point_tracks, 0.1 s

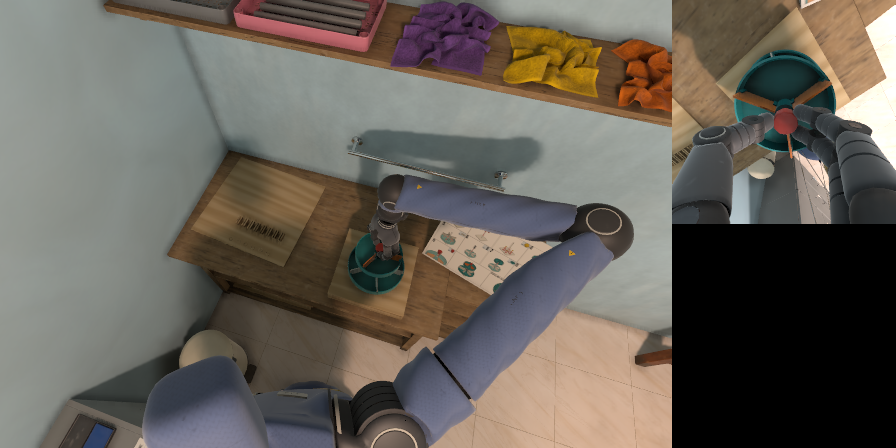R 154 77 1209, 0 47 88, 52 75 -40, 23, tips 0 -24 176, 15 22 178, -15 22 178. Base. Camera 1371, 0 -48 -88
0: (383.8, 229.5, 1.103)
1: (376.0, 240.6, 1.218)
2: (383.0, 250.2, 1.201)
3: (0.000, -0.024, 0.176)
4: (0.015, 0.022, 0.178)
5: (-0.015, 0.022, 0.178)
base: (0.000, 0.000, 0.000)

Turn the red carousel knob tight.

0: (383.7, 229.5, 1.104)
1: (378.8, 241.7, 1.216)
2: (380.3, 249.0, 1.203)
3: (0.000, -0.013, 0.173)
4: (0.015, 0.013, 0.175)
5: (-0.015, 0.016, 0.175)
